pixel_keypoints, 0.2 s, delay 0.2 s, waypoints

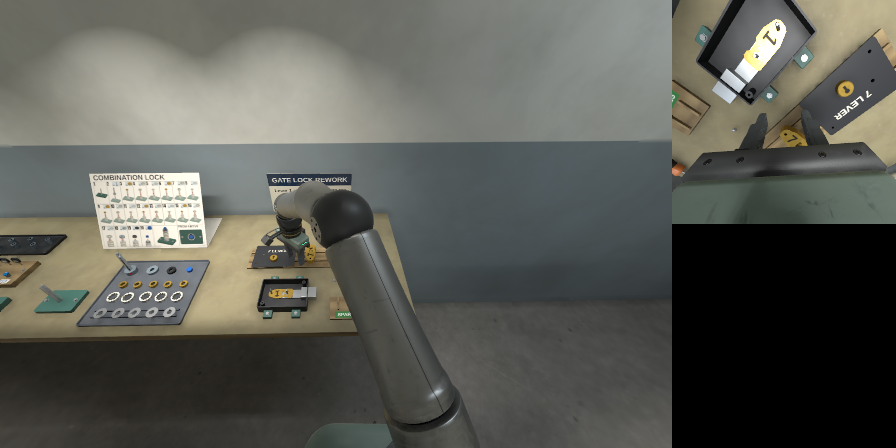R -141 117 871, 0 76 65, -77 -42 49, 48. Camera 749, 0 -76 -65

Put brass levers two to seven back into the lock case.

R464498541476538549458533527
